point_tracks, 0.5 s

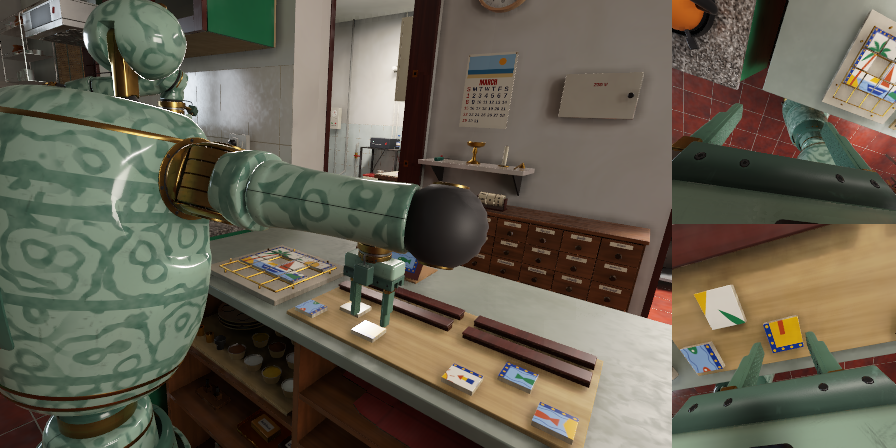R 67 179 750, -6 96 26, 78 20 -60, 59. L -460 -190 1077, -6 97 26, 84 18 -50, 110. Base. Camera 413, 6 -97 -26
0: (373.7, 256.0, 0.719)
1: (352.8, 306.2, 0.774)
2: (385.8, 320.0, 0.726)
10: (171.6, 112.8, 1.046)
11: (188.7, 158.7, 1.044)
12: (160.0, 154.5, 1.110)
base: (0.000, 0.000, 0.000)

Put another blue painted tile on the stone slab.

0: (373.1, 267.9, 0.724)
1: (352.1, 317.1, 0.778)
2: (385.3, 331.3, 0.732)
10: (171.5, 112.8, 1.046)
11: (188.6, 158.7, 1.044)
12: (159.9, 154.4, 1.110)
